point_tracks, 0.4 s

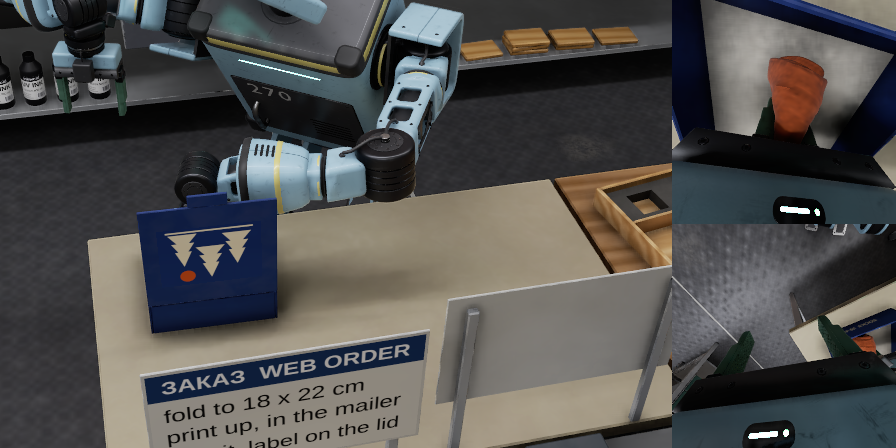R -439 -214 1931, -2 77 63, 100 5 -3, 90. L -231 85 1870, -2 77 64, 98 -11 17, 20. Base. Camera 1293, 2 -77 -64
0: (85.4, 47.5, 1.855)
1: (64.1, 103.9, 1.932)
2: (123.8, 106.8, 1.929)
10: (200.3, 219.2, 1.793)
11: (215.6, 270.0, 1.873)
12: (192.8, 272.8, 1.867)
base: (0.000, 0.000, 0.000)

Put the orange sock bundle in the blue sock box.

0: (85.2, 47.8, 1.854)
1: (63.9, 104.2, 1.932)
2: (123.7, 107.1, 1.929)
10: (200.1, 220.6, 1.795)
11: (235.0, 269.0, 1.881)
12: (173.0, 276.4, 1.863)
